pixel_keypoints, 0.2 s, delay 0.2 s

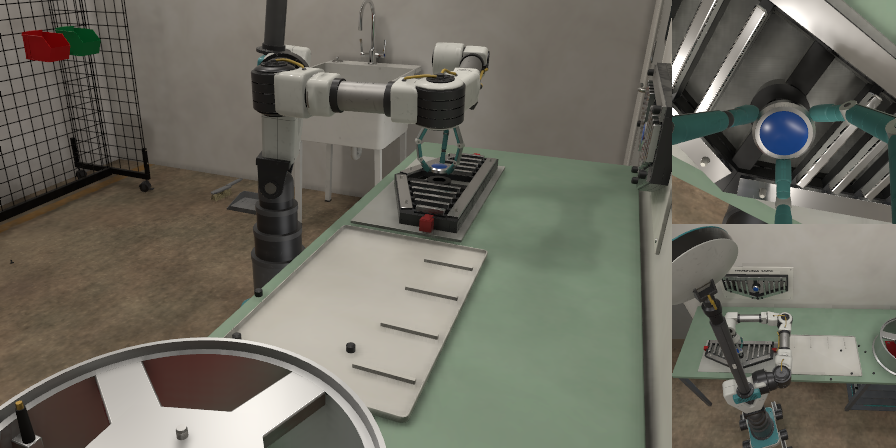R 285 -157 1649, 0 92 40, -33 38 -86, 53, tips 0 -32 199, 28 17 199, -29 16 199. Base. Camera 611, 0 -91 -41

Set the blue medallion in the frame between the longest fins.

R605357506604415503600425511t500510498i487492497m513492497 B500500500
